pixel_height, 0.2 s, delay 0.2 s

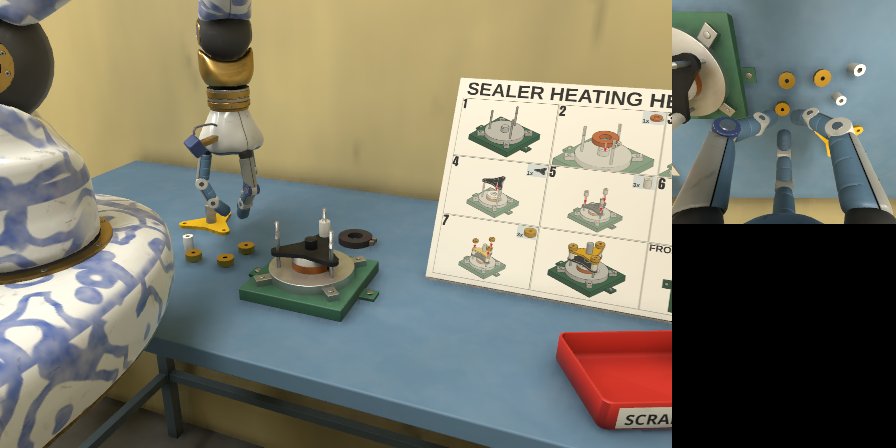R -152 319 818, 0 100 -1, -61 1 79, 18, tips 0 -17 146, 15 8 146, -15 9 146. Base. Camera 404, 0 39 92, 100 0 0

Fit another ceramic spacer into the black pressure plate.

R190216056500500500499t500500500i499500500m500500500 B500500500
